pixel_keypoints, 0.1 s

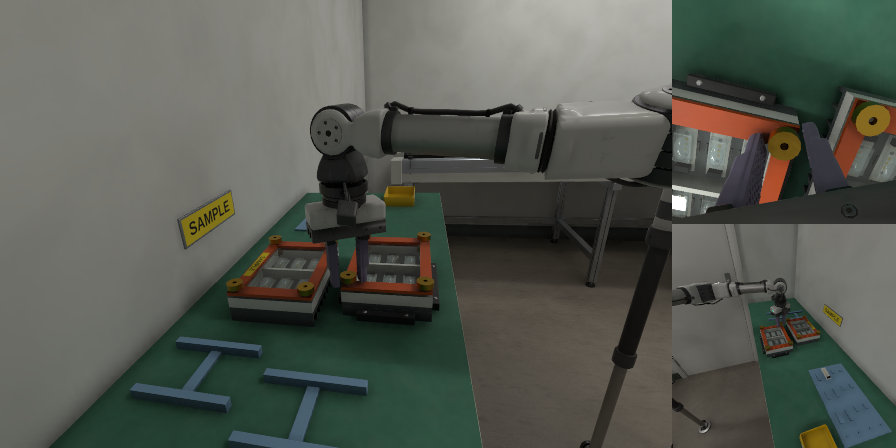R 21 82 556, 6 93 35, -97 15 -22, 33. Base. Camera 346, -6 -93 -36

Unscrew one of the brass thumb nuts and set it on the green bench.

R508467500518575493506578506 B500500500
